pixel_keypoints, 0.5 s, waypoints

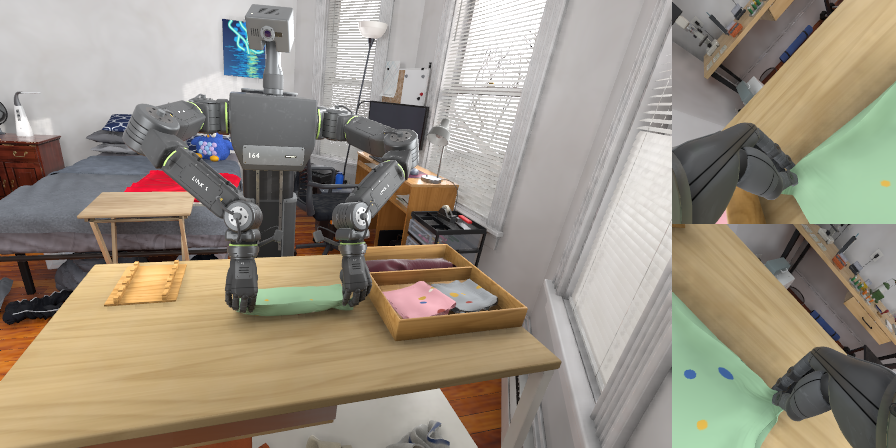R -197 183 748, -19 80 58, 22 60 -77, 0, tips 14 36 103, 19 45 106, 3 40 105, -10 38 102, -23 40 92. L 26 183 802, -11 79 60, -22 -61 76, 0, tips 13 -31 104, 18 -43 106, 3 -43 106, -11 -38 102, -23 -40 92. Base. Camera 499, 8 -93 -37

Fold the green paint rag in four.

R414552512411607508412617508t505534477i495473485m502490494r500500500l500500500 L516550506509600504511610504t506463476i496525485m501513492r500500500l500500500 B500500500
